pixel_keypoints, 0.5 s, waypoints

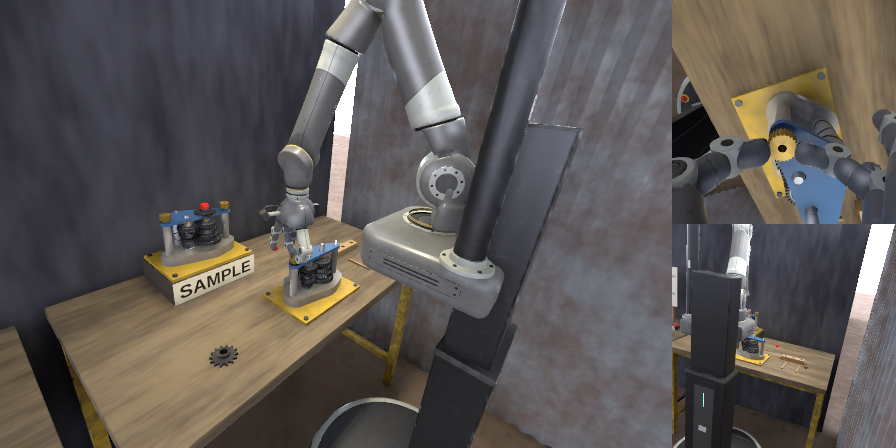R -119 91 864, -9 92 37, -50 -37 78, 21, tips 0 -25 158, 30 95 177, 0 20 160, -30 95 176. Base. Camera 589, 9 -92 -37

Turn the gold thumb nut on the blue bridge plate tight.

R461488501458550502460542500t500499500i500500500m500501500r500500500 B500500500
